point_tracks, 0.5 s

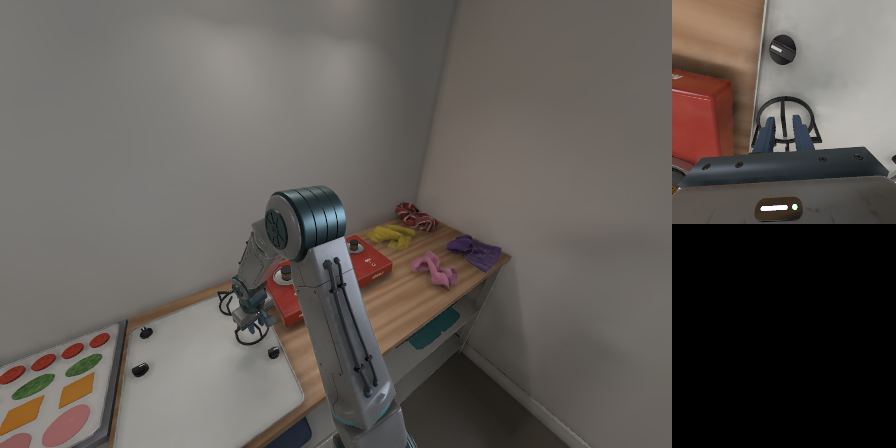R -257 328 722, -14 79 60, -62 40 -67, 24. Base. Camera 711, 0 -86 -51
0: (252.2, 303.5, 0.650)
1: (261.2, 320.1, 0.737)
2: (249.3, 329.8, 0.707)
base: (0.000, 0.000, 0.000)

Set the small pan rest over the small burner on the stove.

0: (252.3, 304.0, 0.651)
1: (258.2, 323.1, 0.729)
2: (252.8, 327.6, 0.716)
